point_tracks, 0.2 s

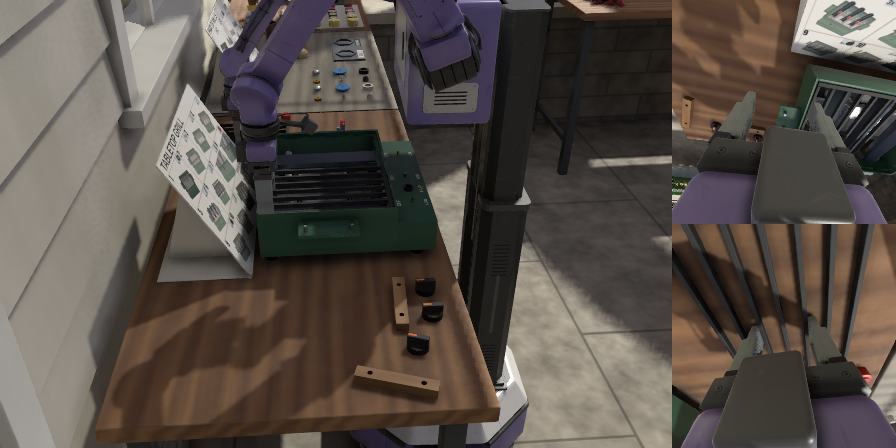R -273 -259 1915, 2 84 54, -5 -54 84, 65. L -130 -53 1243, 2 85 53, -5 -53 85, 77. Base. Camera 814, -2 -84 -53
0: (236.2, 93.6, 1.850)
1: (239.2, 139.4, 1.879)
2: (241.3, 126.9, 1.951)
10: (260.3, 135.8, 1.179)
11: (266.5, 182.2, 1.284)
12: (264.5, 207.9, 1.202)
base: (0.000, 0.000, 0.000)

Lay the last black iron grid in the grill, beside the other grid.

0: (236.0, 78.3, 1.827)
1: (239.2, 124.2, 1.860)
2: (241.0, 113.5, 1.923)
